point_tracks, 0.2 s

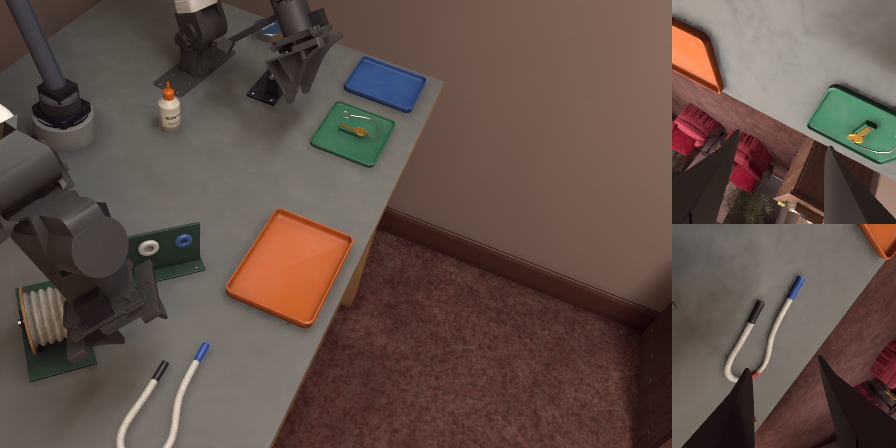R -236 119 782, 38 74 56, 87 -49 7, 56. L -68 -229 1121, 35 90 28, 31 -39 87, 72. Camera 802, 16 -66 -73
0: (79.8, 250.5, 0.715)
1: (111.1, 337.6, 0.780)
2: (166.9, 305.8, 0.785)
10: (269.7, 22.2, 1.088)
11: (304.9, 85.1, 1.161)
12: (285.7, 96.3, 1.081)

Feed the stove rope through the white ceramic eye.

0: (99.5, 265.5, 0.706)
1: (126.3, 341.2, 0.785)
2: (177.9, 320.3, 0.784)
10: (262.8, 35.9, 1.053)
11: (298.3, 103.1, 1.116)
12: (270.8, 113.0, 1.042)
